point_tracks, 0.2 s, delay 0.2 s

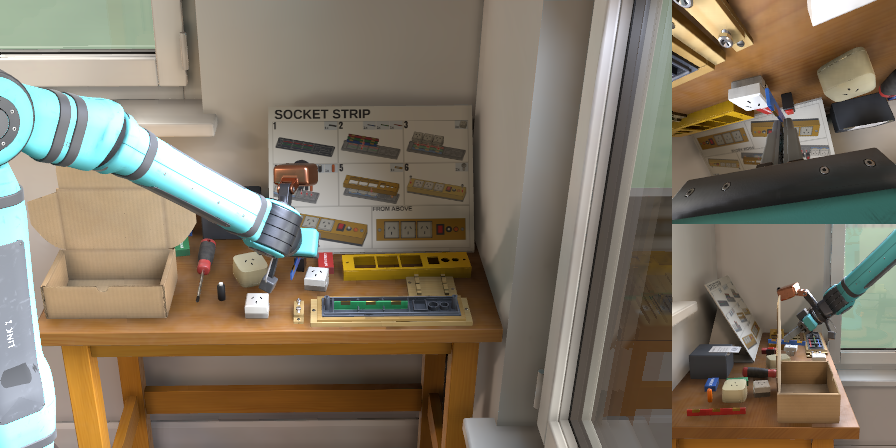R -73 52 1706, 15 20 97, -98 -5 16, 2. Base. Camera 918, 0 -88 -47
0: (283.7, 238.7, 1.590)
1: (302.5, 250.8, 1.704)
2: (290.9, 250.1, 1.708)
base: (0.000, 0.000, 0.000)

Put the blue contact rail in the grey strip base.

0: (288.9, 239.3, 1.564)
1: (330.7, 259.8, 1.652)
2: (322.8, 256.0, 1.665)
